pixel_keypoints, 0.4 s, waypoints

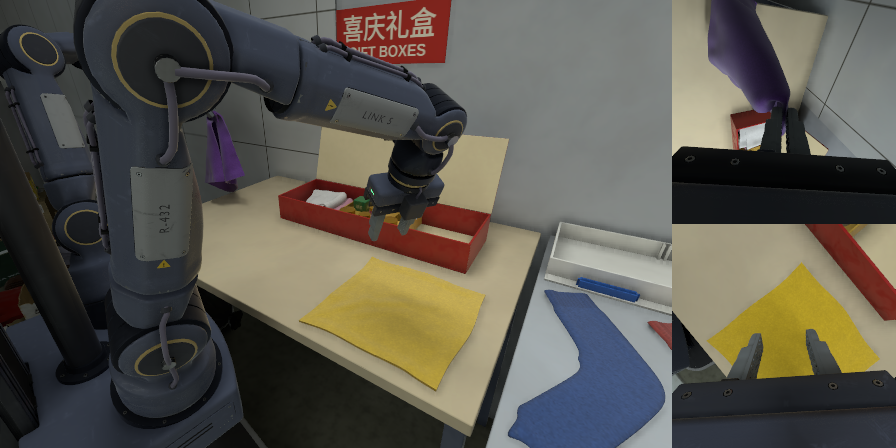R 94 10 598, -12 65 75, 94 -17 30, 48. L -385 -344 1035, 50 60 62, 41 -80 45, 5. Base. Camera 433, -3 -90 -44

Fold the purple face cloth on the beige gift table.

R570432500534512500568502500 L339273493374320486372325488 B500500500
